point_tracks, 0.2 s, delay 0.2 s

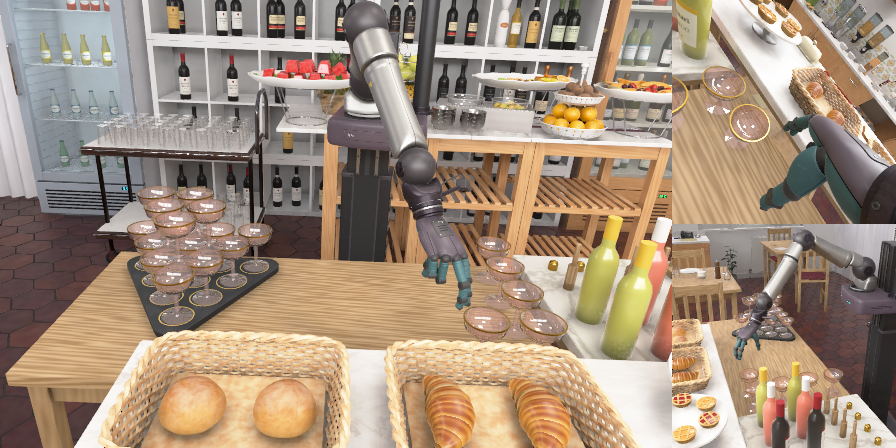R 209 120 958, -5 92 39, 43 37 -82, 96, tips 15 -12 123, 24 106 124, 6 107 126, -10 40 66, -21 39 60. Base. Camera 639, 4 -92 -39
0: (451.5, 228.4, 0.911)
1: (425.5, 271.4, 1.006)
2: (462.1, 300.1, 0.911)
3: (0.015, -0.012, 0.123)
4: (0.024, 0.106, 0.124)
5: (0.006, 0.107, 0.126)
6: (-0.010, 0.040, 0.066)
7: (-0.021, 0.039, 0.060)
base: (0.000, 0.000, 0.000)

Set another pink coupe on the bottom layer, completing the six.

0: (495.4, 246.5, 0.905)
1: (461.8, 289.7, 0.994)
2: (510.5, 317.3, 0.908)
3: (0.015, -0.013, 0.123)
6: (-0.010, 0.040, 0.065)
